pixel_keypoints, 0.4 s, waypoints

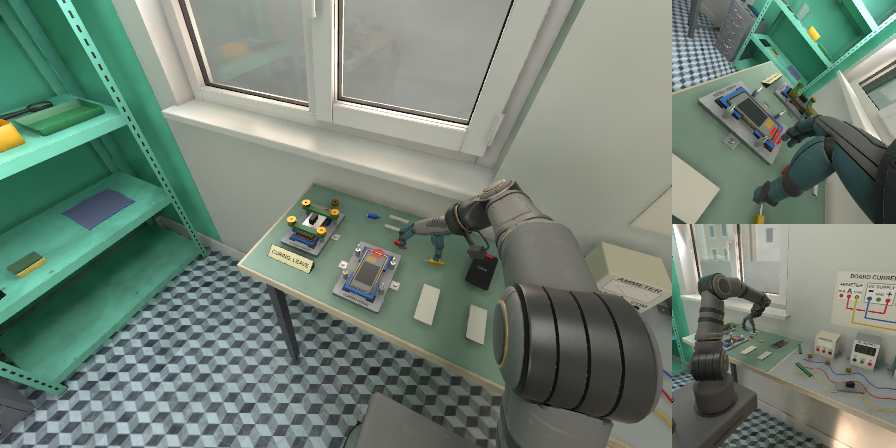R 196 63 638, 0 70 72, -87 -35 34, 68, tips 13 -1 105, 18 79 105, 3 80 105. Base. Head 26 45. Camera 593, 0 -70 -71

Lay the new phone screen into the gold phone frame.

R671498557667561547631537552t500500500i500499500m500499500 E499500
